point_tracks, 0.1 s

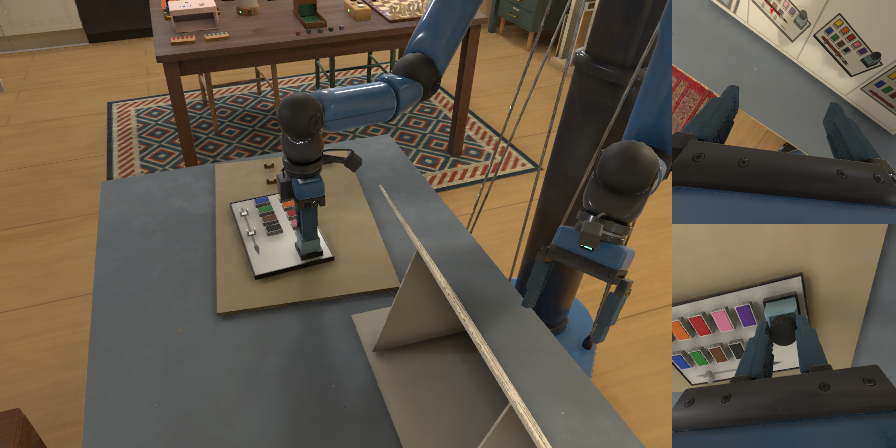R -54 4 978, 1 79 61, 30 58 -75, 28. L 328 133 759, -29 93 22, -67 -36 65, 94. Base. Camera 1505, -1 -79 -62
0: (302.7, 170.1, 0.904)
1: (302.7, 217.5, 0.996)
2: (309.4, 232.7, 0.960)
10: (595.7, 238.0, 0.732)
11: (526.8, 297.1, 0.796)
12: (601.9, 334.7, 0.721)
base: (0.000, 0.000, 0.000)

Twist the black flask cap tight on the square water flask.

0: (303.1, 171.4, 0.907)
1: (307.3, 222.7, 0.989)
2: (305.3, 229.3, 0.973)
10: (595.5, 238.2, 0.732)
11: (526.7, 297.3, 0.796)
12: (601.8, 334.9, 0.721)
